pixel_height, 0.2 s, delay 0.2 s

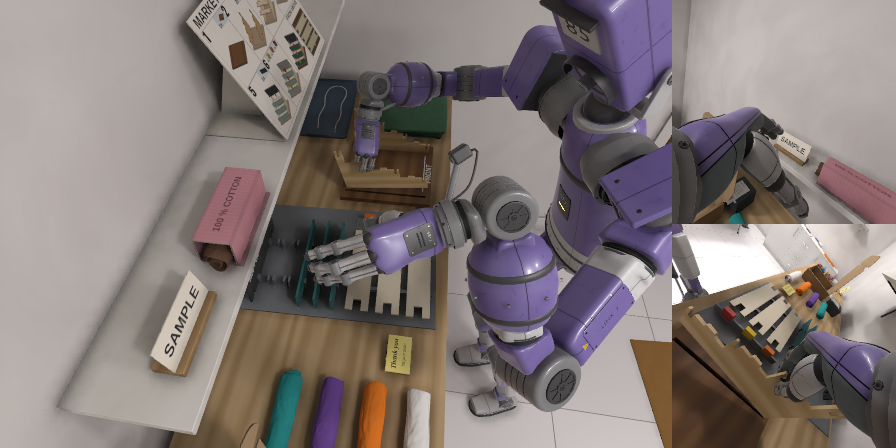R 37 881 930, -17 98 11, -7 10 -99, 1, tips 15 38 125, 24 55 125, 5 53 125, -10 43 55. L -19 508 384, -75 55 37, 59 31 74, 96, tips 15 12 123, 21 -106 124, 4 -106 125, -13 -107 122. Base. Camera 1026, -4 77 63, 100 5 0

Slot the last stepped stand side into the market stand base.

R364165144505494498499t501519493i499493497m500492496r500500500 L340240518 B500500500
